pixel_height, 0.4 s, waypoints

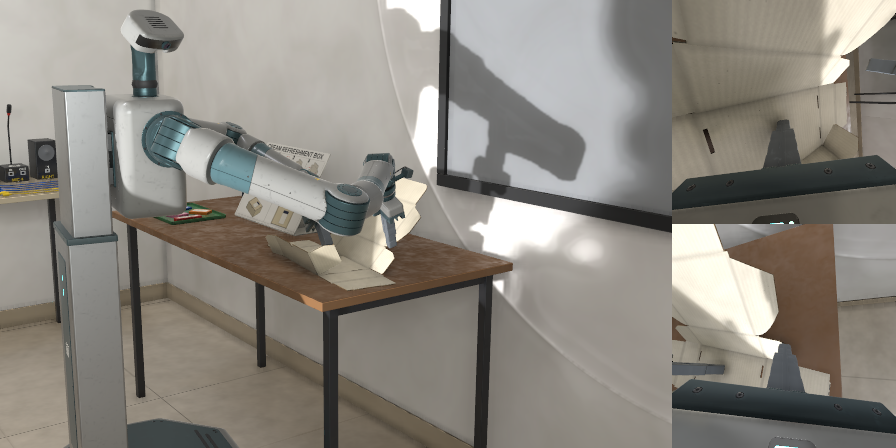R 152 557 2342, 16 88 45, 44 34 -83, 0. L -16 634 2491, 30 76 -58, 34 -65 -68, 0. Base. Camera 652, 0 21 98, 100 0 0

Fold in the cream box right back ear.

R403246080503506494500 L329258010501501501500
